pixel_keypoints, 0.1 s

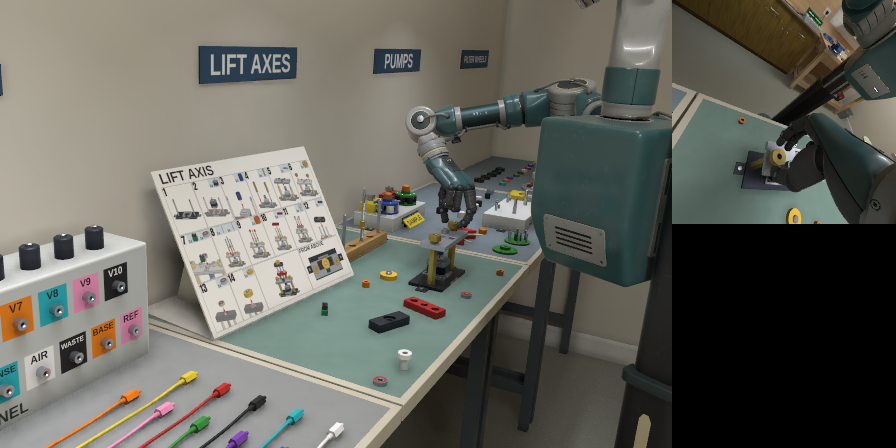R 260 -10 1481, -6 97 25, 67 23 -71, 31, tips 15 24 124, 24 70 126, 6 70 125, -10 40 66, -21 39 58. Base. Camera 504, 5 -96 -27

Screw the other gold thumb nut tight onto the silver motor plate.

R621412499603489494629494507t499500500i500500500m500500500r500501499l500500501 B500500500
